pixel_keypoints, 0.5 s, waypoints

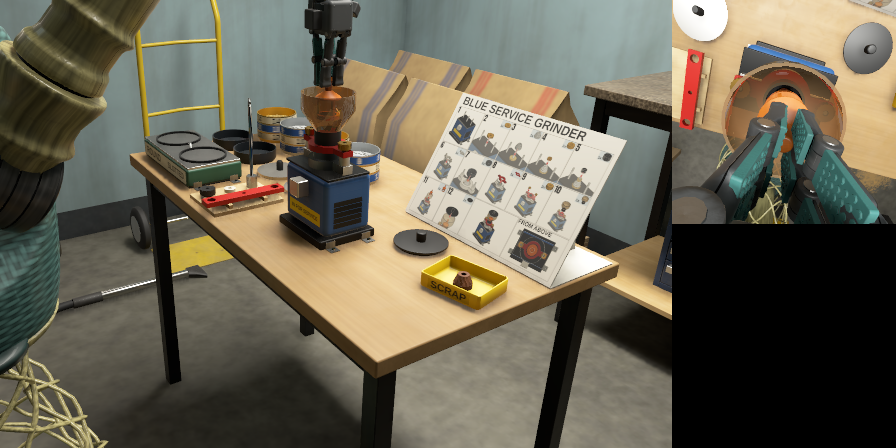R -14 -292 1312, -3 91 41, 56 35 -75, 8. Base. Camera 611, 2 -91 -41

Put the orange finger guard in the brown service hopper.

R493207509489298507495300510 B500500500
